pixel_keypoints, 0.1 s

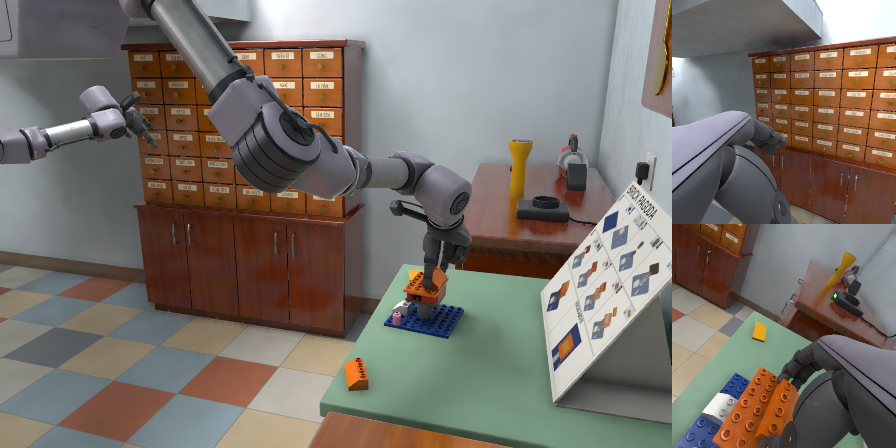R 190 99 1064, -10 94 34, 41 -27 87, 58, tips 15 9 124, 24 82 125, 5 81 125, -12 43 56, -28 40 51. L -538 -254 1580, 46 57 68, 42 53 -74, 96, tips 15 12 123, 26 -105 124, 5 -106 125, -16 -106 122, -40 -102 103. Base. Camera 496, -1 -96 -29

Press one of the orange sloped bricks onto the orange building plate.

R605488500591583506599566495t500499500i500499500m500499500r500500500l500500500 L285325500 B500500500
